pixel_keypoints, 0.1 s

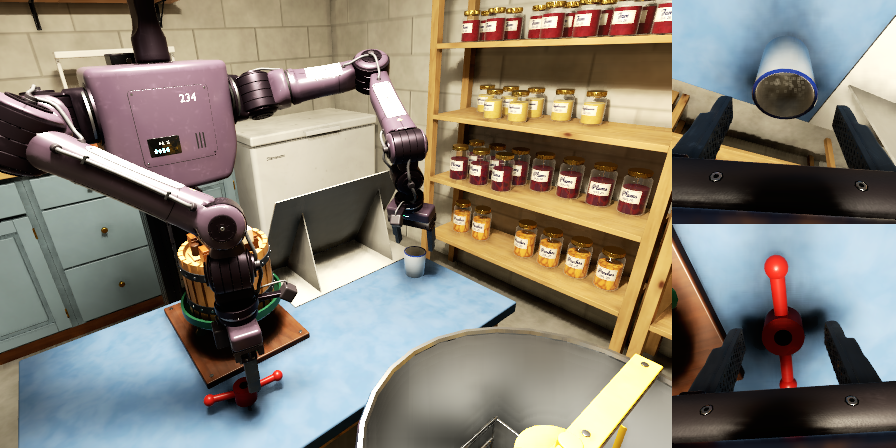R -154 260 705, 5 91 42, 42 36 -83, 64. L 207 46 1041, 22 75 62, -82 -20 53, 81. Base. Camera 584, -5 -91 -41

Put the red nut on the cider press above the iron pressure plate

R401640503 L573471500 B500500500
